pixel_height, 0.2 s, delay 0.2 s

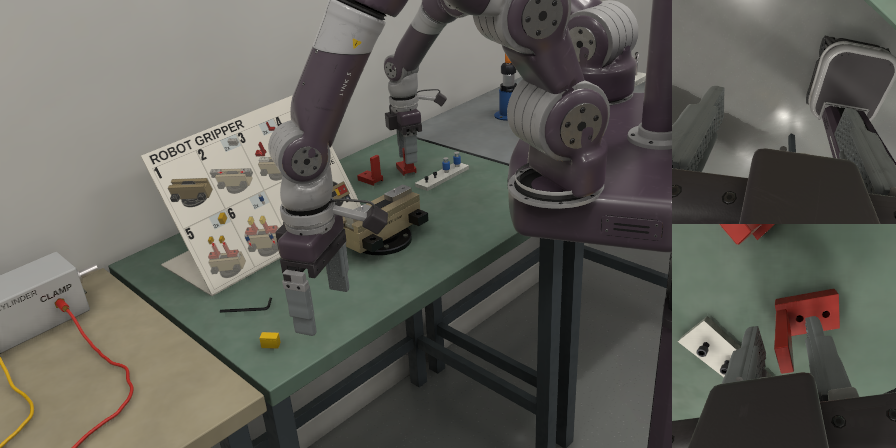R 95 713 1638, 0 100 0, -25 0 97, 36. L -84 557 812, 0 100 0, 43 0 90, 94. Base. Camera 764, -6 47 88, 99 12 0

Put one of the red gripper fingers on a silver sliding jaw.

R407154052501500500464 L321302207 B500500500
